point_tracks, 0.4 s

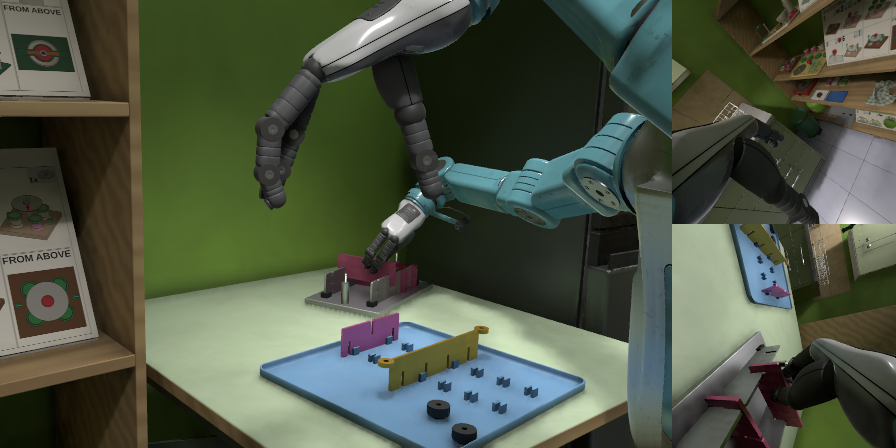R 77 81 1384, -51 79 34, -49 6 -87, 0, tips 15 41 125, 21 55 125, 5 55 125. L 13 -28 497, -2 98 18, 95 -4 31, 96, tips 15 12 123, 21 -106 124, 4 -106 125. Base. Camera 400, 3 -98 -18
0: (408.0, 215.5, 1.343)
1: (376.9, 263.8, 1.393)
2: (372.4, 265.0, 1.375)
3: (0.015, 0.041, 0.125)
4: (0.021, 0.055, 0.125)
5: (0.005, 0.055, 0.125)
10: (358.3, 5.1, 0.475)
11: (429.3, 181.8, 0.514)
12: (272.6, 185.0, 0.479)
13: (0.015, 0.012, 0.123)
14: (0.021, -0.106, 0.124)
15: (0.004, -0.106, 0.125)
base: (0.000, 0.000, 0.000)

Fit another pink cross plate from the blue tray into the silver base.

0: (407.9, 218.5, 1.344)
1: (376.8, 266.7, 1.394)
2: (372.3, 267.9, 1.376)
3: (0.016, 0.054, 0.120)
4: (0.020, 0.047, 0.122)
5: (0.005, 0.051, 0.123)
10: (358.4, 5.1, 0.475)
11: (429.3, 181.8, 0.514)
12: (272.7, 184.9, 0.479)
